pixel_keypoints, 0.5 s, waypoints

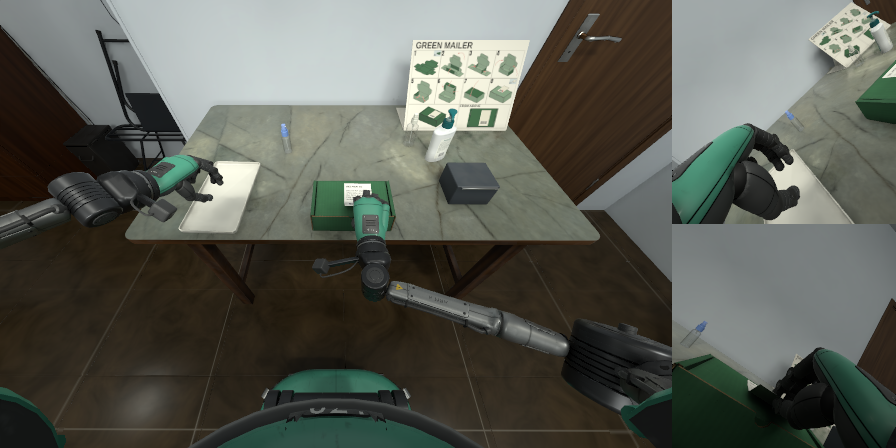R 59 -47 582, 1 -29 96, 1 -96 -29, 0, tips 16 42 124, 23 52 126, 3 52 125, -12 49 121, -28 49 109. L -293 -83 543, 13 23 96, -30 94 -18, 26, tips 15 -26 124, 24 -68 126, 6 -67 125, -10 -40 66, -21 -39 59. Base. Head 0 45. Camera 1282, 0 -61 -79

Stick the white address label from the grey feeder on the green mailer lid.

R527460496522473500522460510t500499500i500501500m500501500r500501500l500501500 L333409501371461500380431502t500500500i500499499m500500500r500500500l501500500 B500500500
